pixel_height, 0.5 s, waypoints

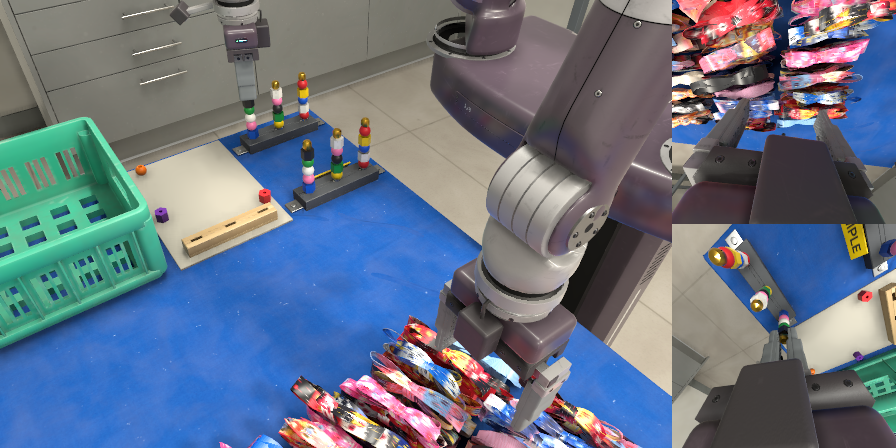R -153 448 821, 0 100 0, 20 0 -98, 13. L 147 459 280, 0 100 0, -56 0 83, 94. Base. Camera 566, 0 68 73, 100 0 0

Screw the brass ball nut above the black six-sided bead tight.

R245089118500502500515 L484372107500500500500 B500500500
